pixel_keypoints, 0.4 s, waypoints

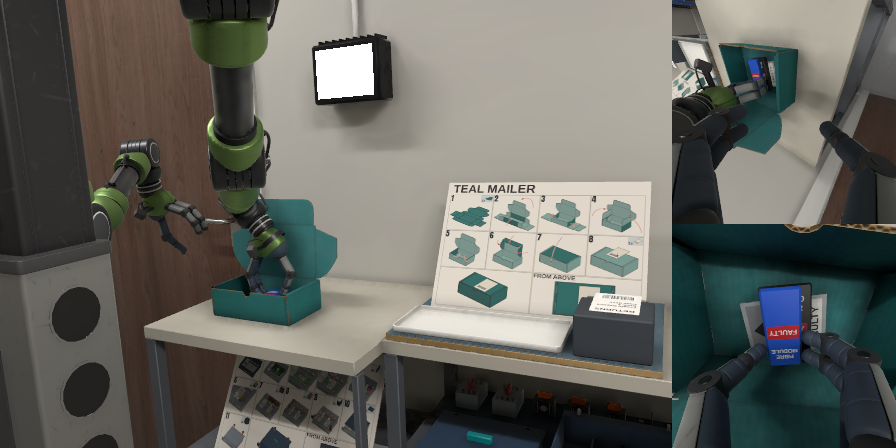R -153 161 1380, 6 99 16, -94 0 33, 38, tips 0 -27 145, 12 28 147, -12 27 146. L -362 34 1424, 68 73 2, -60 55 58, 79, tips 0 49 145, 12 -47 147, -12 -48 147. Base. Camera 418, -6 -99 -16

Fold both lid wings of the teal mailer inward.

R432525500449599499423597502t500493500i500506500m500506500 L322466500345536502365502499t500500500i500500500m500500500 B500500500
